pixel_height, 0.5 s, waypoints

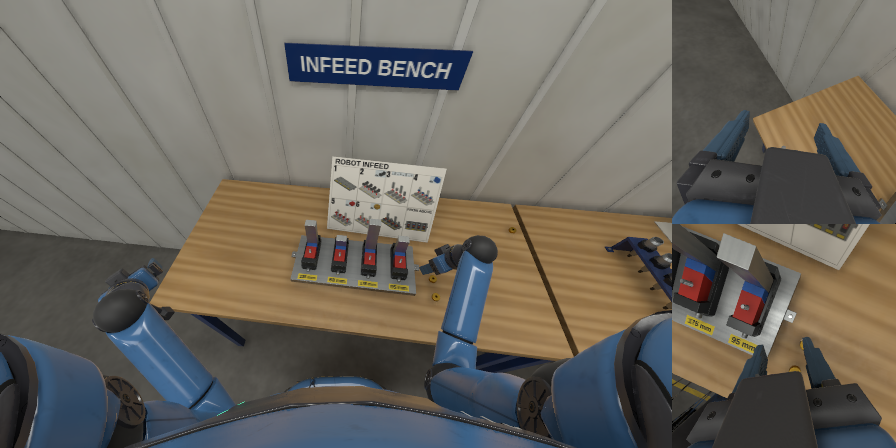R 317 737 383, -18 94 29, 90 4 43, 52. L -517 586 274, -56 60 57, 68 -5 73, 94. Base. Camera 851, 0 80 61, 100 0 0

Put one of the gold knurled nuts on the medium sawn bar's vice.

R444274071517445509500 L134276265 B500500500
